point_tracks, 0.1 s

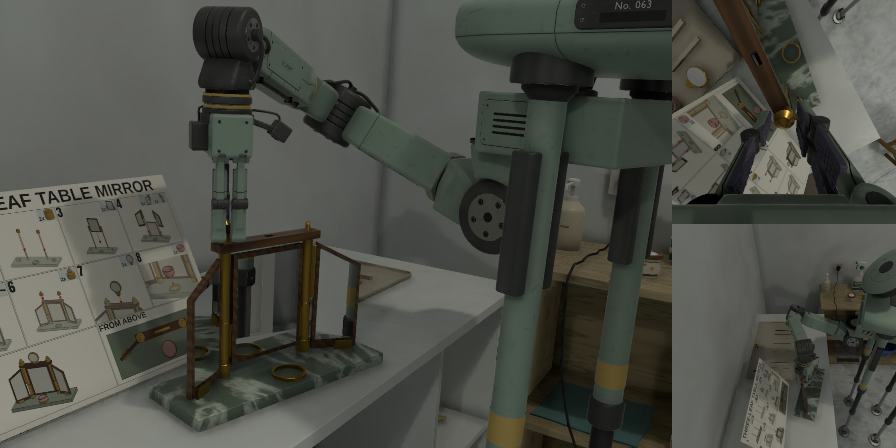R -148 0 898, -5 98 21, 33 21 -92, 33. Base. Camera 428, 5 -98 -21
0: (225.8, 133.2, 0.873)
1: (220.7, 219.3, 0.922)
2: (227.8, 227.7, 0.874)
base: (0.000, 0.000, 0.000)

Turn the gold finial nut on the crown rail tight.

0: (225.7, 133.2, 0.873)
1: (218.8, 220.7, 0.913)
2: (229.3, 226.1, 0.883)
